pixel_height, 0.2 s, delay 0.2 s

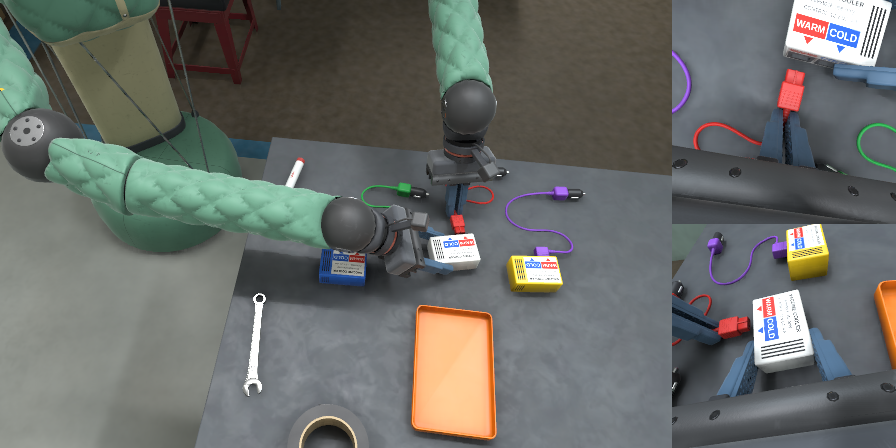R 190 806 448, 81 58 8, 10 0 -99, 55. L 228 815 547, 3 94 -34, -99 0 -10, 5. Camera 831, 0 85 53, 100 0 0

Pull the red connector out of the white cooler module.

R440252025500500499520 L454207020500500500495
